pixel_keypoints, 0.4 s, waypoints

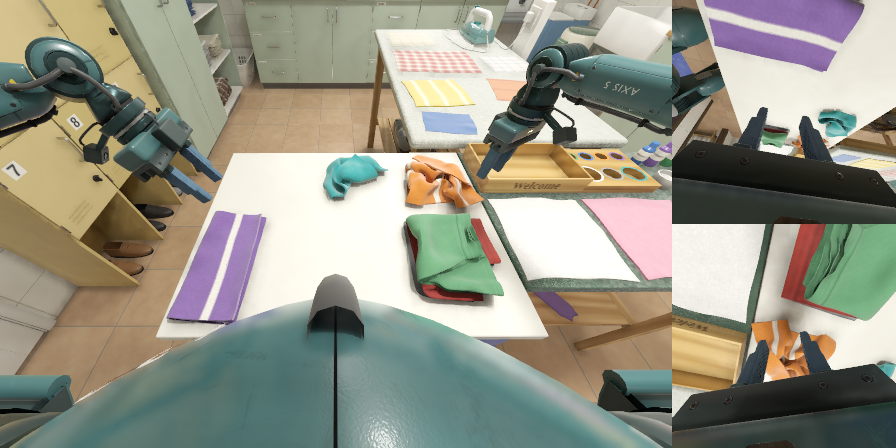R 356 -126 565, -3 63 77, -86 38 -34, 44. L -230 -70 443, 48 56 68, 4 -78 62, 45. Base. Head 0 52. Camera 1335, 0 -62 -78

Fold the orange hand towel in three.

R677380677660439637637438667 L306360500 B500500500
